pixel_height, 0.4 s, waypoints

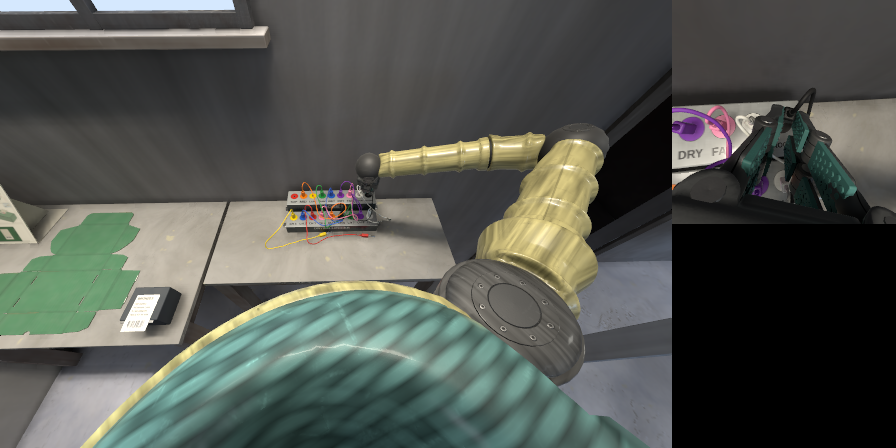R 140 686 681, 15 87 47, 95 1 -32, 13. Base. Head -30 54. Camera 835, 0 81 58, 100 0 0

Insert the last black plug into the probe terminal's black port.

R367190128500500500487 E501499
